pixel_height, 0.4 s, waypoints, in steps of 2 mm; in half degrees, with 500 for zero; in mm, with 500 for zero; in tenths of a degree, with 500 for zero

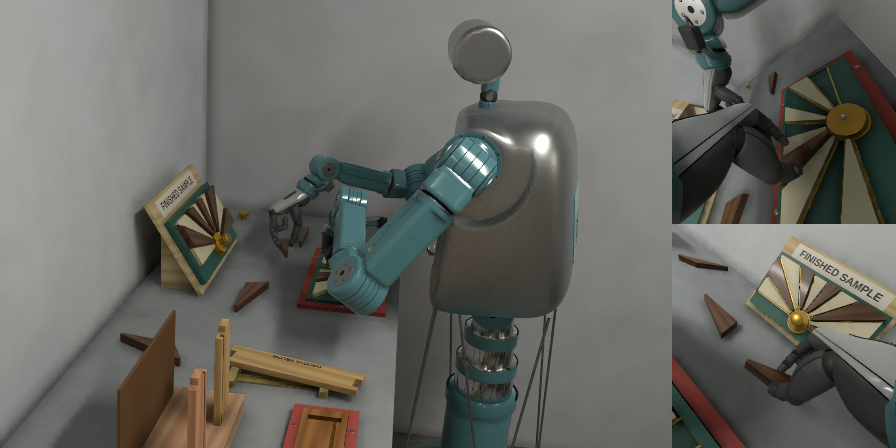R -84 702 1809, 5 96 -29, -99 0 -16, 9, tips 15 30 124, 15 63 125, 7 45 63. L 43 710 1694, -1 100 0, 37 0 -93, 20, tips 15 -22 124, 15 -71 125, 6 -43 71. Base. Camera 1529, 2 34 94, 100 -7 0

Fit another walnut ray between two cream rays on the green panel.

R300240419501450501491t501510498i502491497m500500501 L307267417500452500508t500506500i500494500m500500502 B500500500
